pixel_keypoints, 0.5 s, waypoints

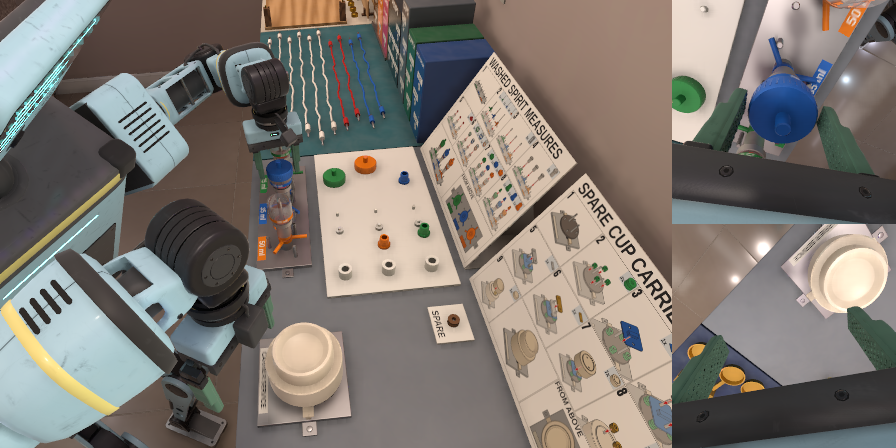R -118 166 568, 4 70 71, 41 -66 63, 110. L -124 -119 997, 3 69 72, -96 22 -17, 66. Base. Camera 755, -4 -70 -71

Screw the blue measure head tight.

R383615501 L435347500428421501456412498
